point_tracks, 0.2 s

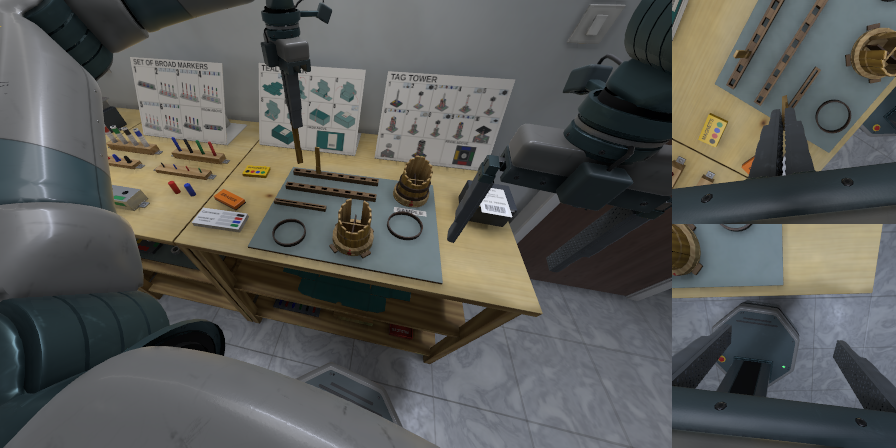R 250 33 335, 0 65 76, 93 28 -25, 128. L -99 -256 559, 1 65 76, 49 66 -56, 4. Base. Camera 521, 0 -65 -76
0: (564.2, 181.3, 0.244)
1: (450.0, 230.5, 0.353)
2: (560.2, 261.1, 0.317)
10: (287.0, 62.9, 0.467)
11: (297.1, 122.2, 0.552)
12: (293.2, 118.2, 0.566)
base: (0.000, 0.000, 0.000)

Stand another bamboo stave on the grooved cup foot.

0: (563.9, 181.2, 0.244)
1: (449.8, 230.3, 0.353)
2: (559.9, 260.8, 0.317)
10: (303.2, 66.3, 0.446)
11: (312.5, 126.5, 0.534)
12: (305.3, 124.5, 0.540)
